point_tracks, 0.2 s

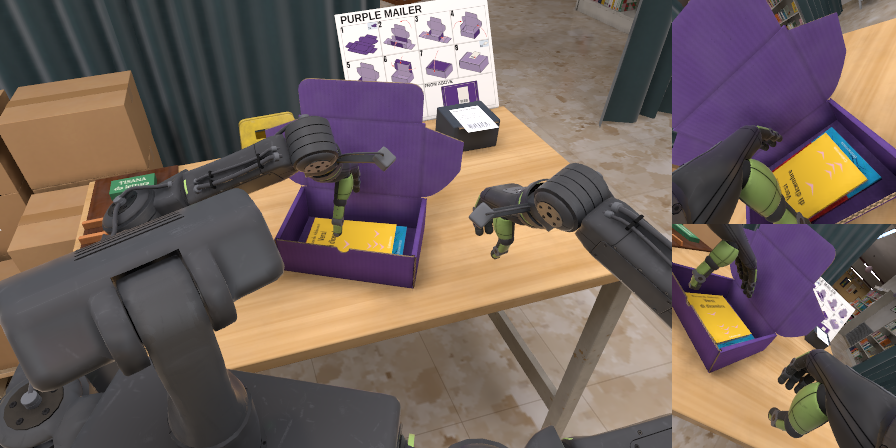R 251 25 798, 3 67 74, -21 -72 66, 35, tips 15 22 124, 21 72 126, 4 71 125, -13 71 122, -28 74 109. L 18 -29 887, 6 76 65, -24 64 -73, 96, tips 15 16 121, 21 -110 122, 4 -110 123, -12 -110 120, -28 -106 101. Base. Camera 1461, -6 -76 -64
0: (505.8, 185.2, 0.708)
1: (496.0, 251.3, 0.780)
2: (482.1, 226.3, 0.816)
3: (0.015, 0.022, 0.124)
4: (0.021, 0.072, 0.126)
5: (0.004, 0.071, 0.125)
6: (-0.013, 0.071, 0.122)
7: (-0.028, 0.074, 0.109)
10: (341.1, 150.4, 0.809)
11: (337.2, 227.7, 0.844)
12: (351.8, 188.0, 0.929)
13: (0.015, 0.016, 0.121)
14: (0.021, -0.110, 0.122)
15: (0.004, -0.110, 0.123)
16: (-0.012, -0.110, 0.120)
17: (-0.028, -0.106, 0.101)
base: (0.000, 0.000, 0.000)

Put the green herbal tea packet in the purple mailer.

0: (505.6, 185.2, 0.708)
1: (495.9, 251.2, 0.780)
2: (482.1, 226.3, 0.816)
3: (0.015, 0.021, 0.124)
6: (-0.012, 0.071, 0.122)
7: (-0.027, 0.074, 0.109)
10: (341.2, 150.6, 0.809)
11: (337.2, 227.9, 0.845)
12: (351.8, 188.3, 0.929)
14: (0.021, -0.109, 0.122)
16: (-0.012, -0.111, 0.120)
17: (-0.028, -0.108, 0.100)
